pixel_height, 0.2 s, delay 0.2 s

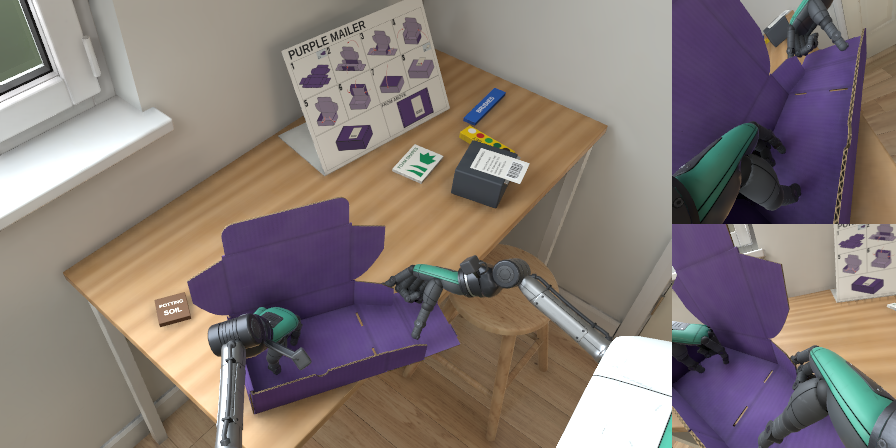R 120 971 691, -63 67 -40, -53 1 85, 72, tips 15 -12 123, 15 107 123, 6 44 75, -10 40 66, -22 39 60. L -88 996 612, 1 100 -1, -42 0 -91, 31, tips 15 -15 125, 15 -80 125, 6 -43 74, -10 -40 66, -22 -39 60. Base. Camera 1014, 0 73 68, 100 0 0

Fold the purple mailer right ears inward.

R373333034499515500499t500500501i500499500m500500500l499500500 L285356008499500500499t500499500i500498501m500500500r500500500l500500500
